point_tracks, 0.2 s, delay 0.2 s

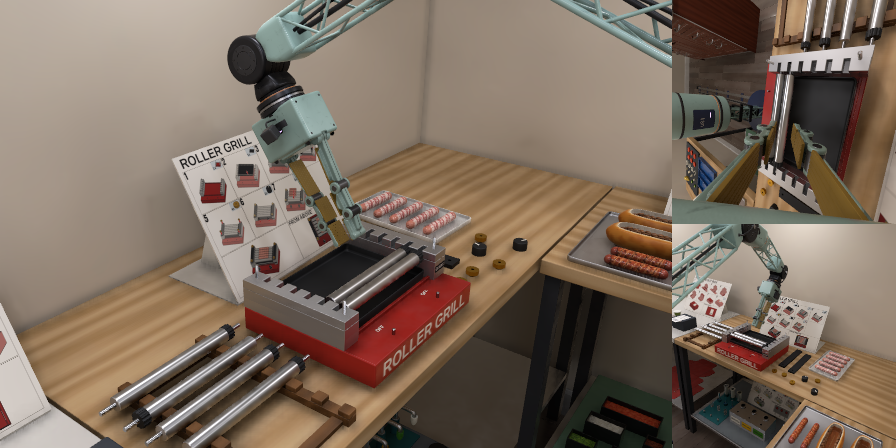R 16 8 1210, 45 89 3, -66 31 68, 31. Base. Camera 688, 1 -91 -42
0: (313.7, 167.4, 1.205)
1: (353.6, 222.9, 1.192)
2: (334.5, 231.5, 1.227)
base: (0.000, 0.000, 0.000)

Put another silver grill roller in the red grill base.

0: (292.7, 159.9, 1.143)
1: (329.8, 222.0, 1.140)
2: (309.0, 228.0, 1.174)
